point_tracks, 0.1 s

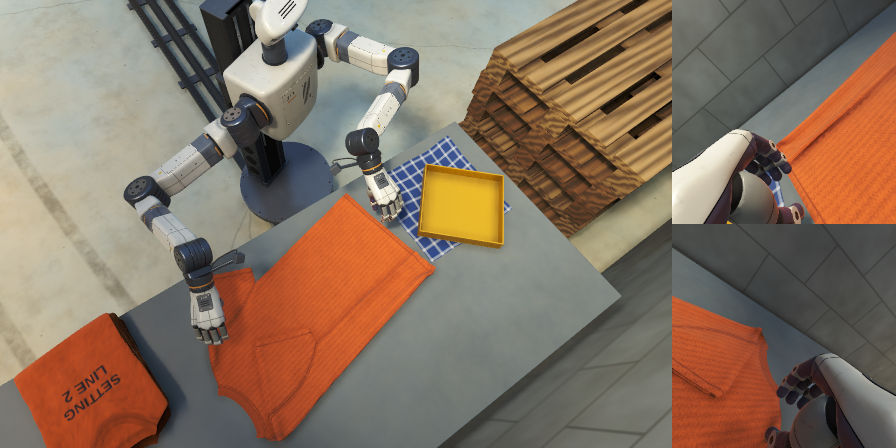R -295 271 1068, 3 62 78, 26 75 -61, 34, tips 15 23 124, 21 72 125, 4 72 125, -13 72 121, -27 74 110. L 131 -34 1209, 9 58 81, -52 -67 53, 34, tips 15 -22 125, 21 -72 126, 4 -71 125, -13 -72 122, -27 -74 109. Base. Camera 2006, 2 -40 -91
0: (209.9, 305.1, 0.974)
1: (221.2, 317.3, 1.084)
2: (223.1, 336.0, 1.051)
3: (0.015, 0.023, 0.124)
4: (0.021, 0.072, 0.125)
5: (0.004, 0.072, 0.125)
6: (-0.013, 0.072, 0.121)
7: (-0.027, 0.074, 0.110)
10: (379.0, 185.1, 1.112)
11: (373.8, 205.6, 1.224)
12: (384.4, 217.6, 1.195)
13: (0.015, -0.022, 0.125)
14: (0.021, -0.072, 0.126)
15: (0.004, -0.071, 0.125)
16: (-0.013, -0.072, 0.122)
17: (-0.027, -0.074, 0.109)
base: (0.000, 0.000, 0.000)

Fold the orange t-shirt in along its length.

0: (201.5, 293.0, 0.982)
1: (213.1, 301.6, 1.097)
2: (215.8, 320.3, 1.069)
3: (0.015, 0.023, 0.125)
5: (0.005, 0.072, 0.125)
10: (371.6, 179.8, 1.114)
11: (365.2, 197.7, 1.230)
12: (375.9, 210.4, 1.205)
13: (0.015, -0.022, 0.124)
15: (0.004, -0.070, 0.126)
17: (-0.028, -0.074, 0.109)
base: (0.000, 0.000, 0.001)
